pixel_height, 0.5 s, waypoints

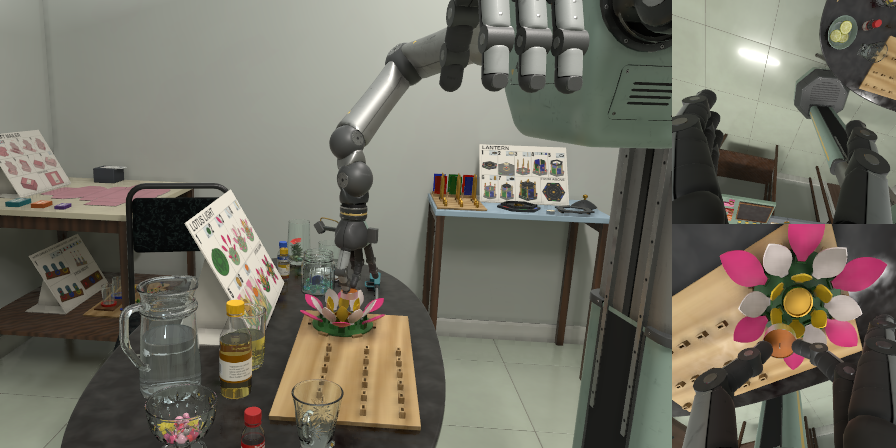R 45 410 1220, 0 100 0, 44 0 90, 19, tips 0 -21 144, 23 90 139, 0 16 146, -23 89 140. L 106 -20 428, 0 100 0, -13 0 99, 126, tips 0 76 145, 23 -74 147, 0 -74 147, -23 -74 147. Base. Camera 530, 1 22 98, 100 -3 0

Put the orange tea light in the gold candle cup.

R343295079500512500486t500505498i500505496m500490496r500505496 L484069550500500500500 B500500500
